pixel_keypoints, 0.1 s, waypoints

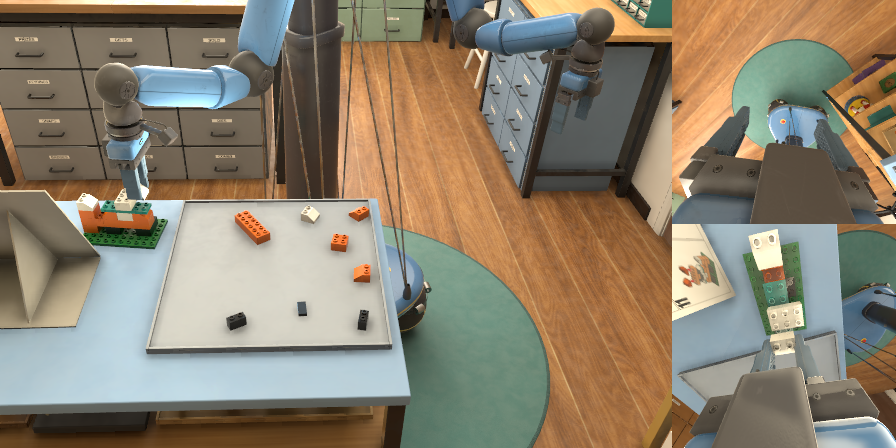R -397 -72 1275, -2 80 60, 7 -60 80, 30. L 545 -241 1485, -2 80 60, -74 39 -55, 94. Base. Camera 1698, 2 -80 -60

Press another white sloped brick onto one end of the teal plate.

R294373505300459508307443502 L744272500 B500500500
